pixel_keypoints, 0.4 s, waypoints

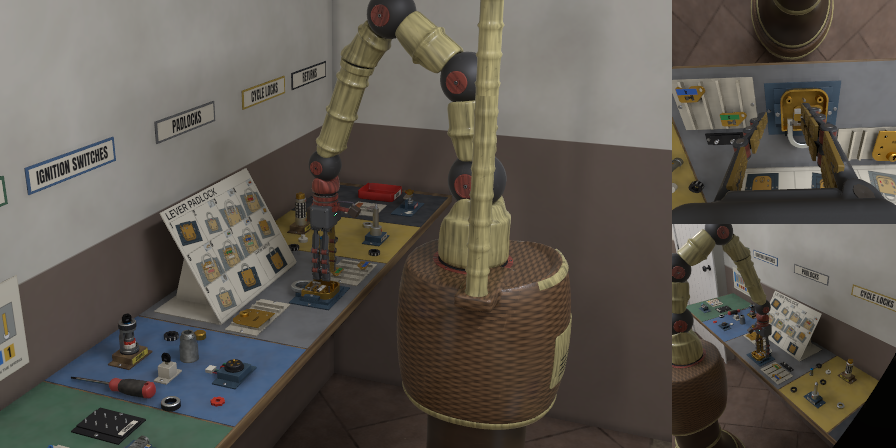R -24 114 2144, 1 94 33, -37 31 -87, 55. Base. Camera 892, 0 -94 -34

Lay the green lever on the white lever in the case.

R500487539505543538495557539 B500500500
